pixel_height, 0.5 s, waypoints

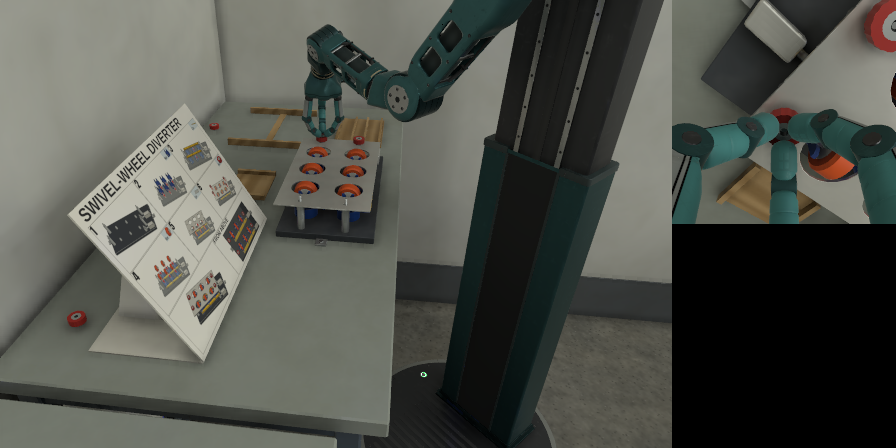R -30 520 1228, -1 100 1, 7 1 -100, 9, tips 0 -13 152, 11 6 152, -12 7 152. Base. Camera 632, 0 55 84, 100 -1 0

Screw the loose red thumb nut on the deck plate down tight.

R321134100498624500499t500500501i501500502m501500501 B500500500
